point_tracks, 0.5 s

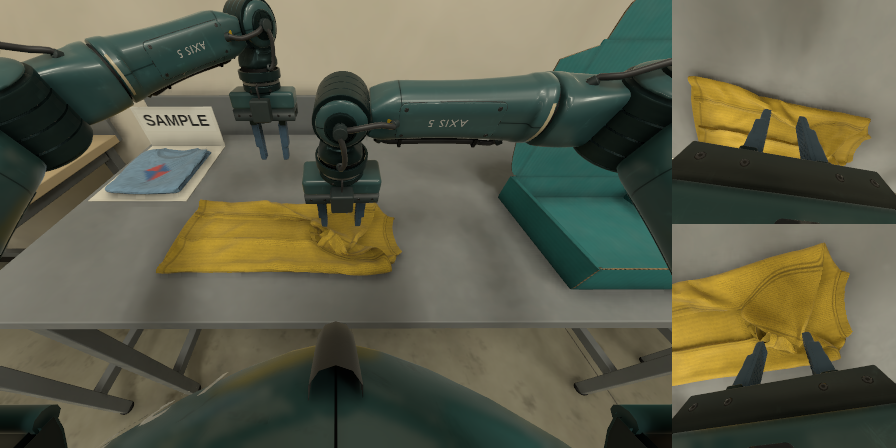R 10 -10 432, 1 55 83, 100 -2 -1, 50. L -130 -153 497, 0 73 68, 100 -1 0, 36. Base. Head 0 45. Camera 380, 0 -71 -71
0: (340.4, 169.5, 0.332)
1: (321.2, 218.0, 0.432)
2: (359.1, 217.3, 0.431)
10: (261.8, 88.4, 0.415)
11: (287.2, 151.5, 0.497)
12: (260.8, 151.6, 0.497)
base: (0.000, 0.000, 0.000)
head: (-0.001, 0.787)

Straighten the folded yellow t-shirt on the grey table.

0: (327.6, 186.6, 0.350)
1: (310.7, 228.0, 0.452)
2: (349.8, 227.2, 0.451)
10: (261.7, 88.4, 0.415)
11: (287.2, 151.5, 0.497)
12: (260.9, 151.7, 0.497)
